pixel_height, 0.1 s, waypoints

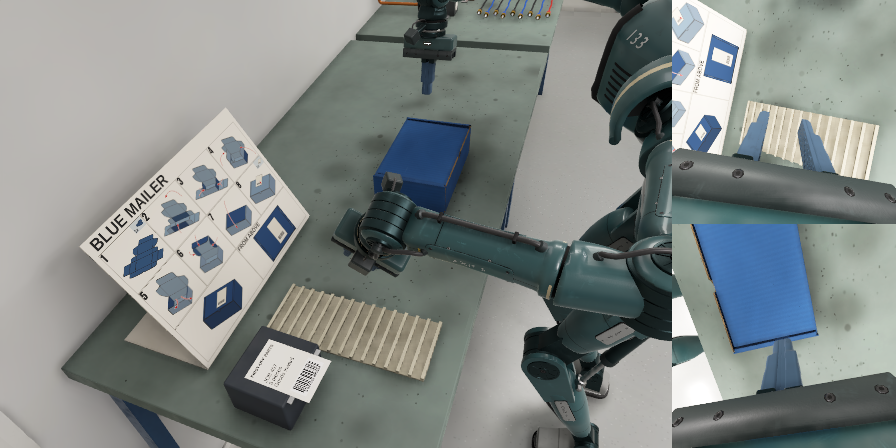R 148 600 1111, -8 98 -19, -92 0 40, 0. L -25 606 589, -21 82 53, 82 44 -36, 36. Base. Camera 773, -7 67 74, 99 11 0

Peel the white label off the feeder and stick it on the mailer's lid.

R426088173500500500500 L359271159500500498500 B500500500
